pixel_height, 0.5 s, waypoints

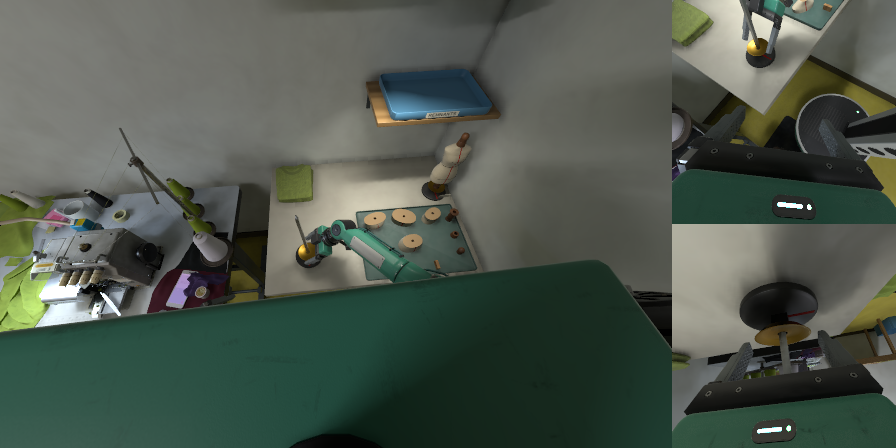R -121 857 367, -68 73 -6, 8 -1 -100, 97. L -291 709 95, 49 74 46, 53 16 -83, 110. Base. Camera 915, -1 87 50, 100 1 0

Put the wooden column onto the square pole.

R330239120501514500500 L238315206 B500500500
